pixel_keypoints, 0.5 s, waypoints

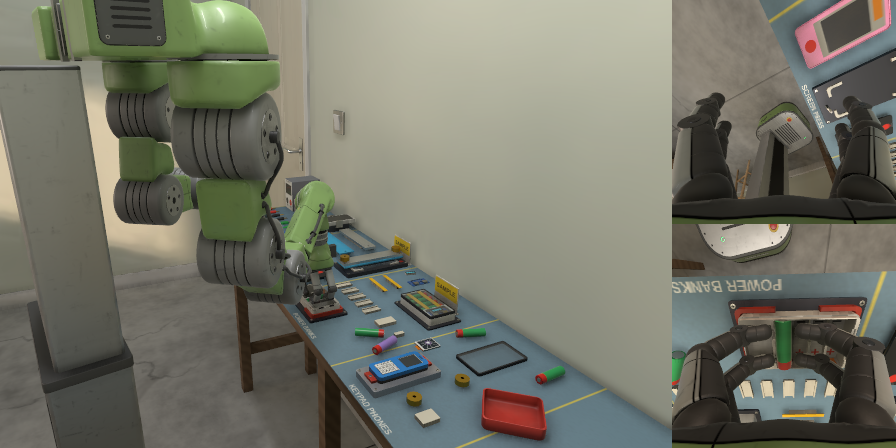R -49 184 1198, 0 95 31, -42 -28 86, 22, tips 18 -19 130, 18 19 131, -18 19 131, -18 -19 130. L -297 -8 1456, 0 95 31, 100 2 -6, 126, tips 18 74 147, 18 -74 147, -18 -74 147, -18 74 147. Base. Camera 580, 0 -95 -32

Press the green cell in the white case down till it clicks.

R481535504484605509479599499t500507500i500492500m500491500r500508500 B500500500
